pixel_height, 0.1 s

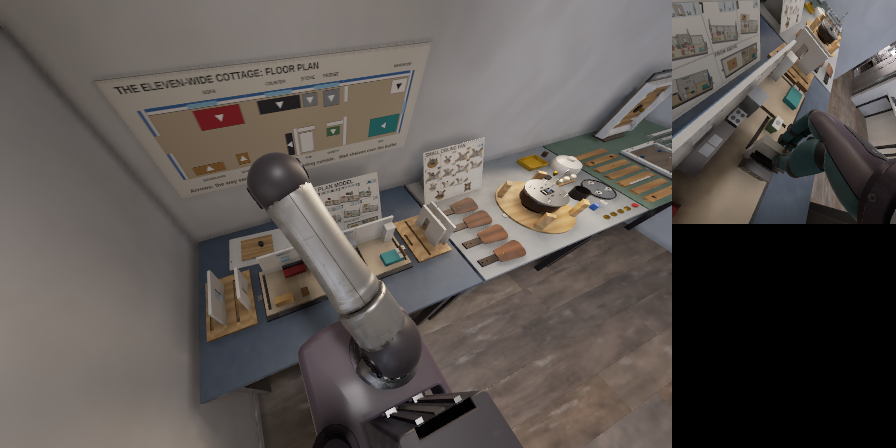R 4 794 453, -3 100 -9, 91 7 41, 6, tips 16 33 126, 22 55 126, 5 54 124, -10 40 66, -21 39 60. Base. Camera 944, 0 78 62, 100 0 0

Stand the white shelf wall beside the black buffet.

R336258149503500502494t499520493i499492497m500488493l500500500 B500500500
